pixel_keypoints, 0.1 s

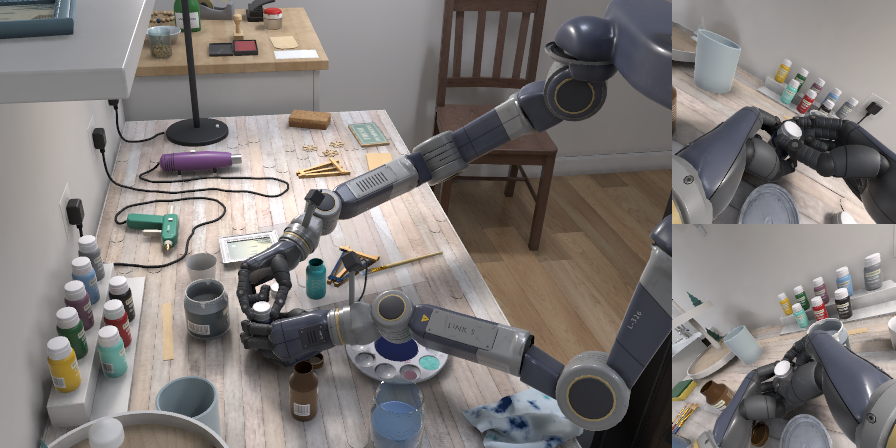R -117 143 1088, 9 84 -54, -99 0 -17, 9, tips 16 32 123, 15 68 125, 6 44 71, -10 40 63, -21 39 57. L -131 168 1118, -69 2 73, 69 -30 66, 25, tips 15 -25 124, 24 -65 126, 7 -65 125, -10 -40 66, -21 -39 60. Camera 768, 2 -85 -53

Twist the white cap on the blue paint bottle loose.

R425535500434629499422630501t507546472i512448465m500500498r500500498l500500498 L468659500429642498413656502t500495500i500503500m500501499r500500500l500500500
